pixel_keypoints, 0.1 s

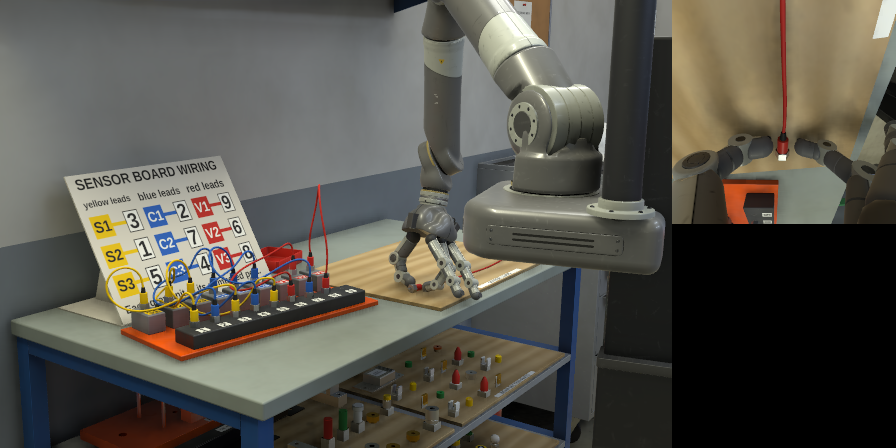R 171 134 1811, -17 99 0, 70 12 -71, 25, tips 0 -25 158, 30 124 157, 0 23 160, -30 125 157. Base. Camera 506, 1 -98 -20

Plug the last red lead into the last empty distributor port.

R590513500572594501589600501t500500500m500500500 B500500500
